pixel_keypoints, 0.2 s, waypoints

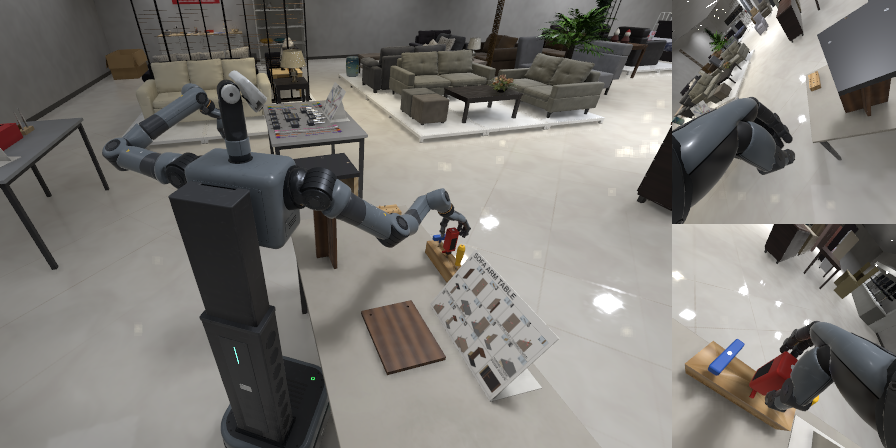R 503 38 1495, 1 84 55, 96 -15 22, 64, tips 17 7 123, 27 87 124, 6 87 124, -16 87 121. L -458 -371 1478, 2 84 55, -79 34 -50, 10, tips 17 -34 123, 25 -60 125, 6 -60 125, -14 -61 121. Base. Camera 1799, -1 -83 -56

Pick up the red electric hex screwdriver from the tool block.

R618483508603520507622515509t500500500i500500500m500500500r500499500 L388328500389372498398369502t500500500i500500500m500500500r499499500
